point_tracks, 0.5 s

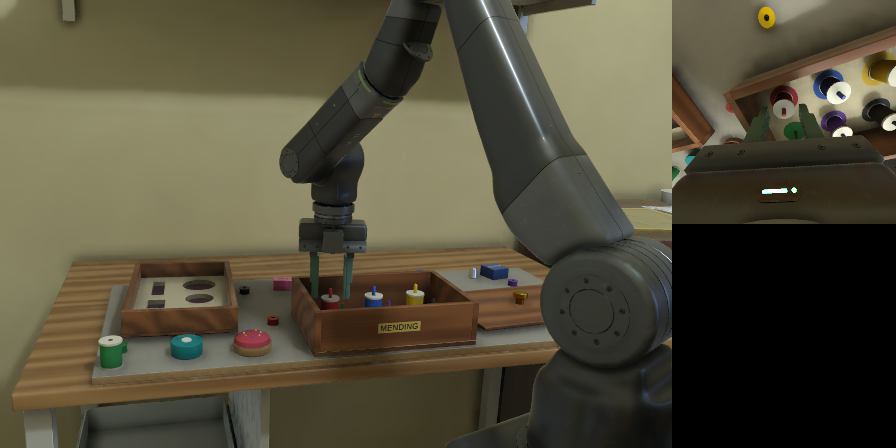R -9 113 1073, -4 97 22, 100 3 4, 42. Base. Camera 421, 4 -97 -22
0: (332.0, 220.7, 1.047)
1: (311.3, 289.0, 1.072)
2: (347.6, 289.9, 1.074)
base: (0.000, 0.000, 0.000)

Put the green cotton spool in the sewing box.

0: (298.7, 187.9, 1.000)
1: (275.4, 259.9, 1.026)
2: (318.3, 261.3, 1.027)
